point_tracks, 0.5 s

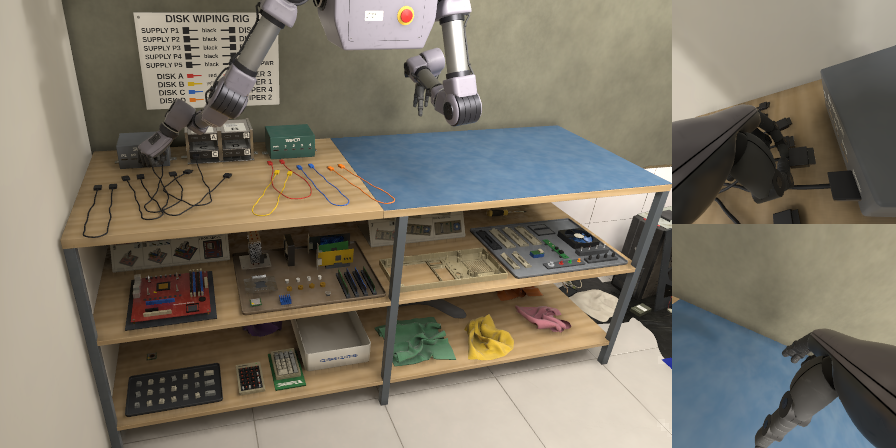R 310 -431 1980, -3 88 48, 5 -47 88, 96, tips 15 -12 123, 26 105 124, 5 106 125, -16 106 122, -40 102 103. L -625 -193 1806, -13 77 63, 81 -28 51, 0, tips 16 -38 108, 21 -50 110, 5 -45 65, -12 -42 57, -28 -40 52. Base. Camera 736, 3 -88 -47
0: (421.7, 75.0, 1.922)
1: (419.5, 112.1, 1.929)
2: (416.8, 103.3, 2.031)
3: (0.015, -0.012, 0.123)
4: (0.026, 0.105, 0.124)
5: (0.005, 0.106, 0.125)
6: (-0.016, 0.106, 0.122)
7: (-0.040, 0.102, 0.103)
10: (148.3, 135.6, 1.731)
11: (154.4, 165.7, 1.811)
12: (148.6, 167.0, 1.801)
13: (0.016, -0.038, 0.108)
14: (0.021, -0.050, 0.110)
15: (0.005, -0.045, 0.065)
16: (-0.012, -0.042, 0.057)
17: (-0.028, -0.040, 0.052)
base: (0.000, 0.000, 0.000)

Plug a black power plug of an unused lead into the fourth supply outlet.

0: (421.6, 75.0, 1.923)
1: (419.4, 112.1, 1.929)
2: (416.8, 103.3, 2.031)
10: (149.1, 132.9, 1.760)
11: (155.0, 162.5, 1.840)
12: (149.2, 163.8, 1.830)
13: (0.017, -0.042, 0.106)
14: (0.021, -0.046, 0.107)
15: (0.005, -0.045, 0.064)
